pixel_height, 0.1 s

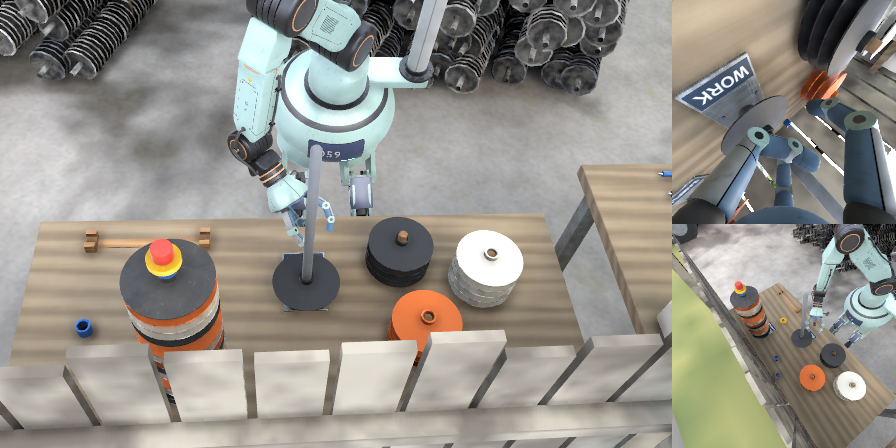R 36 1230 874, 59 61 -53, 45 -79 -41, 53, tips 0 28 102, 33 19 146, -32 18 147. Base. Camera 1335, 6 80 59, 100 -7 0

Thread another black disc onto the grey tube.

R336229115500487500501t500500499i500500501m500500500 B500500500
